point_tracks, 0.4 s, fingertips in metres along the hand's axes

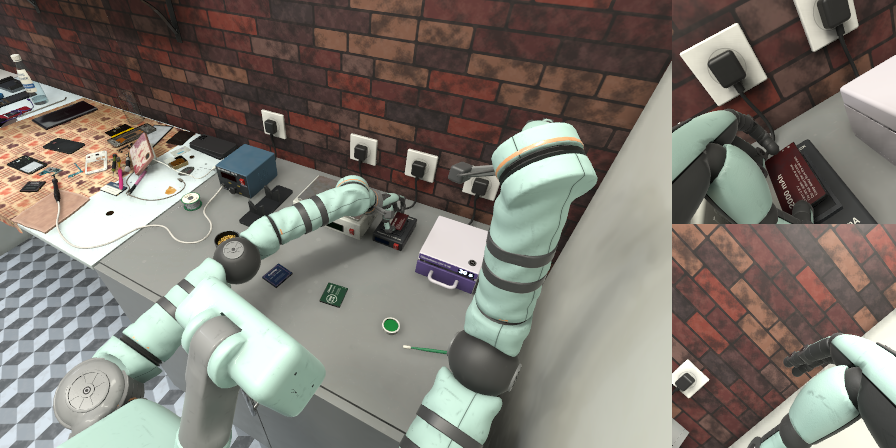R 270 -84 547, 26 33 91, 41 -89 21, 81, tips 13 -10 103, 18 89 104, 3 90 105. L 164 -7 996, 40 70 59, -49 71 -51, 33, tips 13 -9 92, 13 -70 92, 5 -37 53. Camera 1488, -1 -73 -68
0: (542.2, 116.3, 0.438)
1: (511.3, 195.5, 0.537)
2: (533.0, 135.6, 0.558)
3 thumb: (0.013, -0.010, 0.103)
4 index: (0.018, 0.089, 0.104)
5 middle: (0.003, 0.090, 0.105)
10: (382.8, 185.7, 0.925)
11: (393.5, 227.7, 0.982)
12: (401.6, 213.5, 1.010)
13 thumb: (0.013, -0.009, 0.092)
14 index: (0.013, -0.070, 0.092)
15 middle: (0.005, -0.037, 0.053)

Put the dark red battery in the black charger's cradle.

0: (542.3, 116.4, 0.438)
1: (511.4, 195.6, 0.537)
2: (533.1, 135.7, 0.558)
10: (383.0, 186.7, 0.927)
11: (394.7, 226.7, 0.987)
12: (400.4, 216.6, 1.007)
13 thumb: (0.014, -0.019, 0.090)
14 index: (0.014, -0.059, 0.090)
15 middle: (0.005, -0.037, 0.052)
